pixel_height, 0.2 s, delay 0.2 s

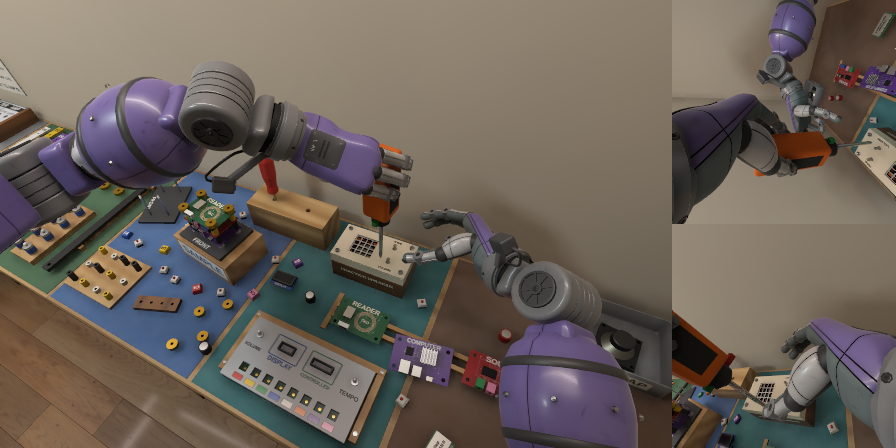R 101 471 393, -81 46 37, 45 9 89, 78, tips 15 1 125, 24 95 126, 6 93 125, -10 40 67. L 28 342 391, 45 70 55, -79 3 61, 36, tips 12 -25 127, 23 -76 129, 2 -76 131, -17 -75 126. Base. Camera 630, -5 74 68, 100 7 0

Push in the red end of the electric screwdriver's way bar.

R405211231496514522497t500499500i500498500m500500500r500500500 L374179289500500500485t495460485i499514499m502516496r503517496 B500500500
